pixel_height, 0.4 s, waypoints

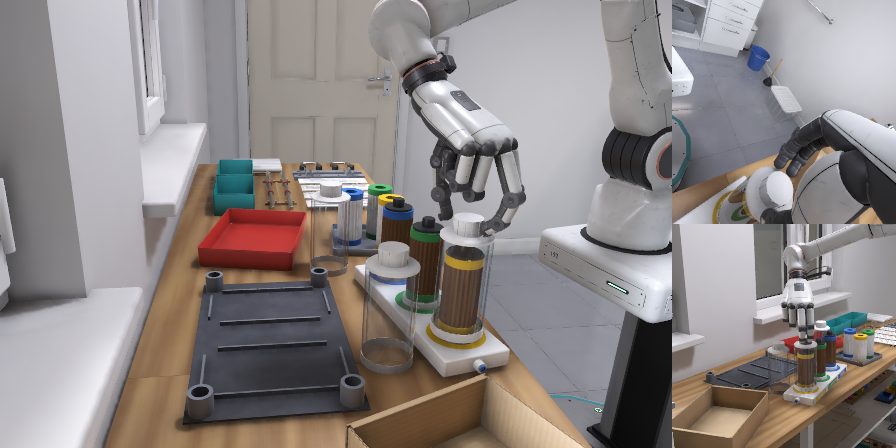R 202 253 771, 0 100 1, 72 0 -70, 55, tips 21 28 176, 34 104 178, 9 105 177, -14 60 83, -31 57 75. Base. Camera 484, 1 33 94, 100 -3 0

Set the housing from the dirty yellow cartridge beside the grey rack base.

R468214231500588501502t500499500i500502500m500501500r500498509l500499506 B500500500
